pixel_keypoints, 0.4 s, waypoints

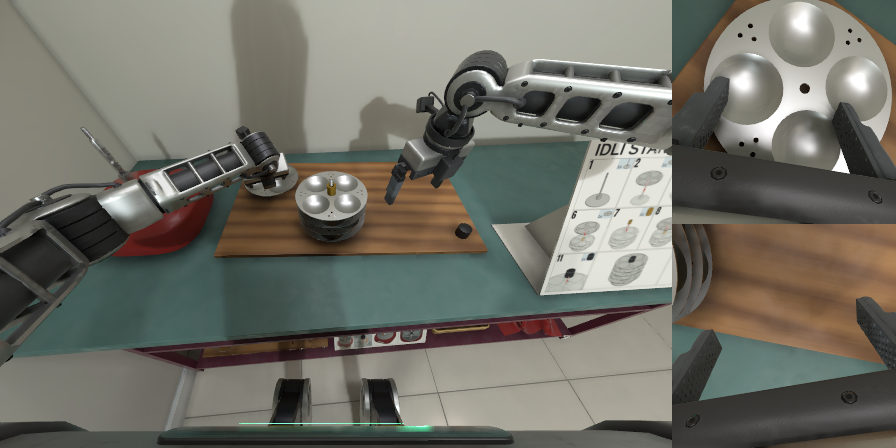R 163 -72 467, -8 51 86, 91 -32 27, 110. L -200 -128 648, -24 7 97, 92 -31 25, 84. Base. Head 0 50. Camera 453, 0 -64 -76

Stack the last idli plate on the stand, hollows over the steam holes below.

R604376500 L421439435446448450405465443 B500500500
